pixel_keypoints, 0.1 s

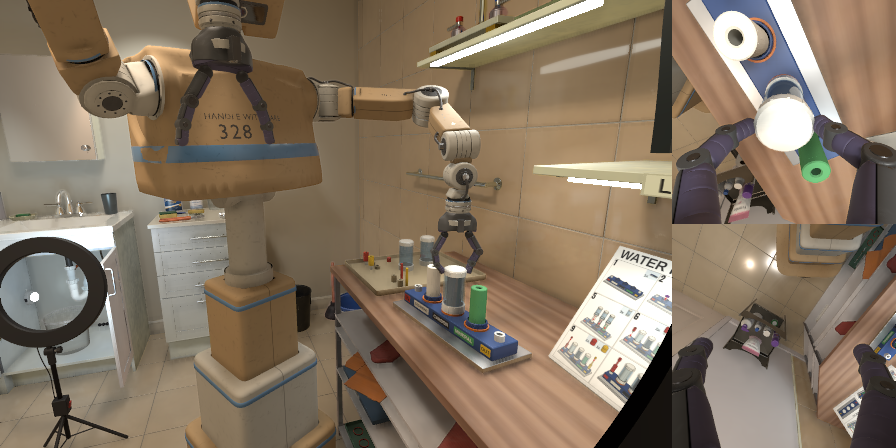R -165 -137 560, 2 98 22, 70 -17 69, 126, tips 0 -74 146, 0 74 147. L 304 112 923, 2 98 22, 100 -1 -6, 49, tips 0 33 146, 0 -32 146. Base. Camera 1286, -2 -98 -22

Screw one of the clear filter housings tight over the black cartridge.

R387242500i500500500 L619496500628566491605562510t500486497i500521495 B500500500
